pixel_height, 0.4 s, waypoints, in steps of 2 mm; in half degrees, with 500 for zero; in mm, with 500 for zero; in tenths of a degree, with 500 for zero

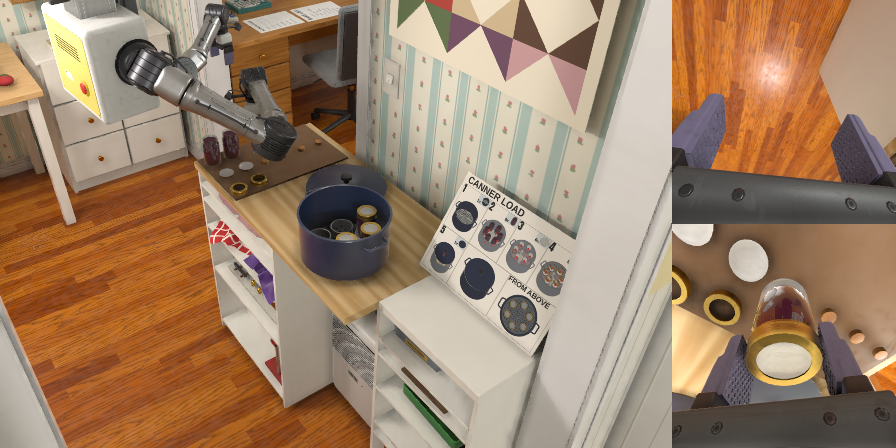R -263 1083 1917, 0 100 0, 15 0 99, 57. L -453 1059 2428, 0 100 0, 65 0 -76, 94. Base. Camera 2083, 0 62 79, 100 0 0

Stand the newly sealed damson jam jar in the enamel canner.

R269132515500429500491 L221056512 B500500500
